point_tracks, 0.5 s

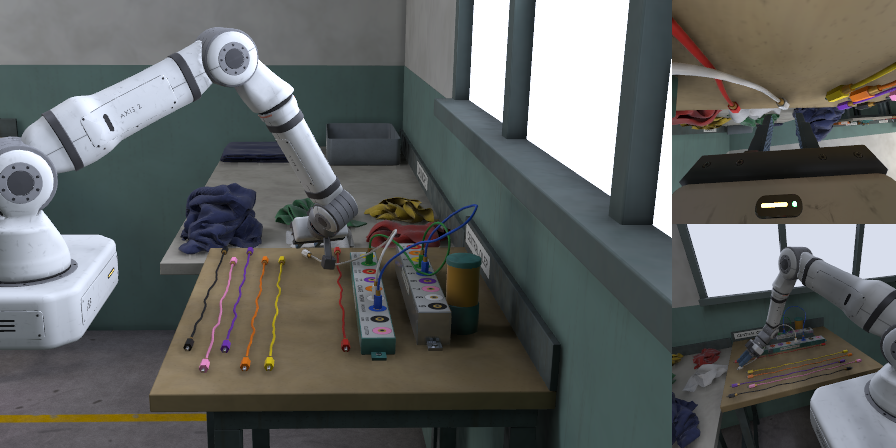R -62 40 1806, -28 30 91, -95 9 -31, 32. Camera 1420, 0 -96 -27
0: (320.9, 224.7, 1.697)
1: (318.0, 239.9, 1.815)
2: (295.5, 242.1, 1.798)

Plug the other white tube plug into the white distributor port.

0: (320.6, 234.7, 1.702)
1: (317.7, 248.8, 1.820)
2: (295.3, 251.0, 1.804)
